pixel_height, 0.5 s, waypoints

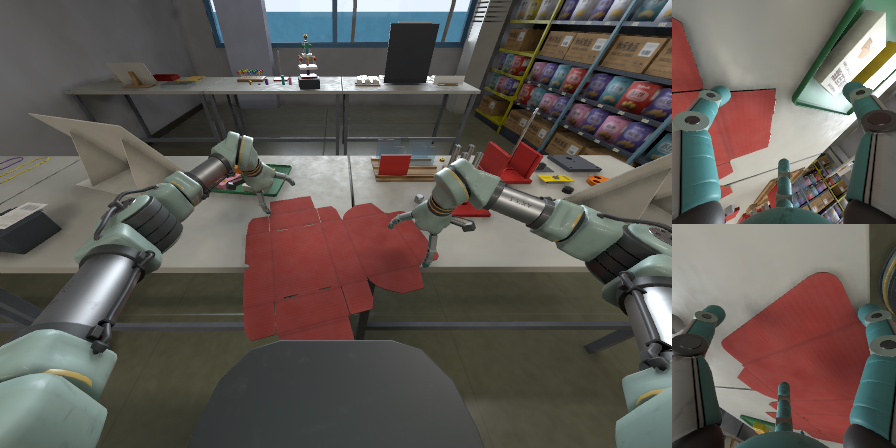R 238 472 464, -4 95 31, -80 16 -58, 142, tips 0 -78 147, 77 48 142, -67 39 147. L -229 453 661, 8 87 50, -80 -25 55, 137, tips 0 78 147, 62 -38 148, -68 -39 146. Base. Head 0 42. Camera 507, 0 68 73, 100 0 0

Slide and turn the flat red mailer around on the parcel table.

R413214041503500500493i484485507m500500500 L257205042489496502505t500500500i513496496m501500500 B500501500
